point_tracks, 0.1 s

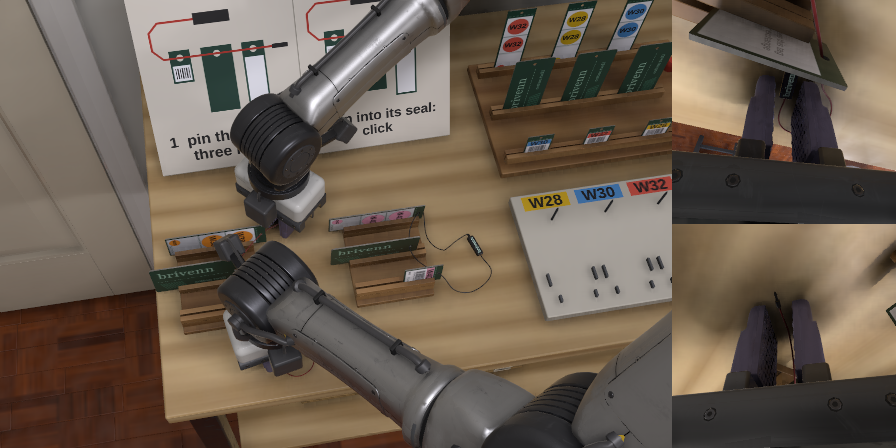R -66 -9 987, -2 46 89, 81 53 -26, 16. L -67 144 908, -2 46 89, 94 -30 17, 16. Base. Camera 884, 2 -46 -89
0: (277.5, 164.9, 0.881)
1: (270.9, 208.2, 0.992)
2: (293.6, 223.2, 0.983)
10: (270.8, 310.6, 0.801)
11: (291.7, 343.3, 0.911)
12: (261.5, 353.8, 0.905)
base: (0.000, 0.000, 0.000)

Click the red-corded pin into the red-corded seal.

0: (277.9, 164.8, 0.882)
1: (276.1, 211.2, 0.991)
2: (288.9, 219.6, 0.986)
10: (270.9, 310.6, 0.801)
11: (285.7, 345.2, 0.910)
12: (267.5, 351.6, 0.906)
